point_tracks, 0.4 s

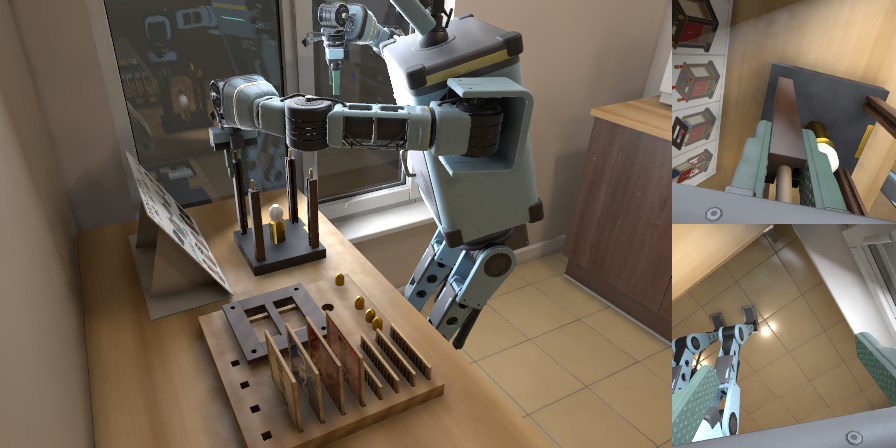R -4 -437 1610, 1 87 49, -9 -49 87, 110. L -260 -139 1345, 1 87 49, 90 -22 37, 21. Base. Camera 757, -1 -87 -49
0: (333.2, 44.9, 1.551)
1: (335.8, 90.0, 1.554)
2: (332.0, 79.6, 1.667)
10: (231.5, 126.5, 1.286)
11: (244.0, 169.0, 1.352)
12: (228.6, 171.8, 1.337)
base: (0.000, 0.000, 0.000)

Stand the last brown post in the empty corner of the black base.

0: (333.3, 44.9, 1.551)
1: (335.8, 89.9, 1.554)
2: (332.0, 79.5, 1.666)
10: (231.9, 130.5, 1.291)
11: (240.5, 173.4, 1.353)
12: (233.1, 174.8, 1.346)
